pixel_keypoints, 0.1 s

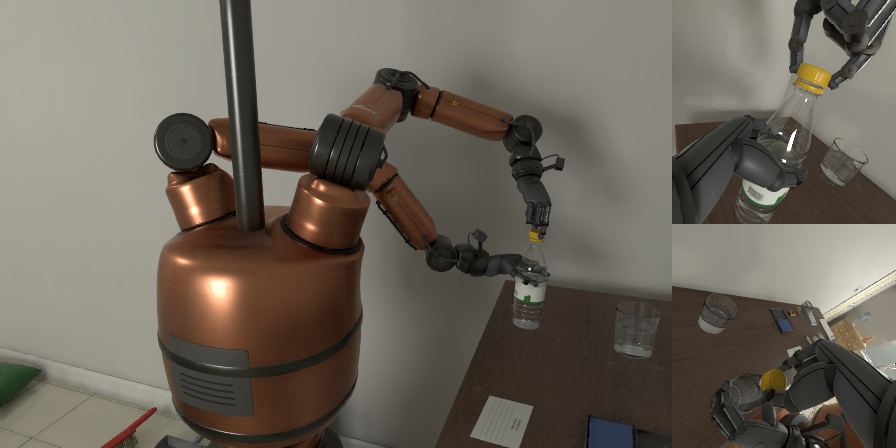R 428 15 1255, 4 95 30, -1 30 -95, 16, tips 13 19 104, 13 58 105, 5 37 53, -8 36 47. L 435 119 1274, 71 49 -50, -67 25 -70, 41, tips 14 -16 104, 18 -70 105, 3 -69 105, -10 -73 102. Camera 617, -3 -95 -30

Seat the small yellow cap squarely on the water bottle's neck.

R703427499698506494700511505t502514497i502487496m500500500r500500500 L653538500694586504703576496t499476494i500507500m500514497r500505500
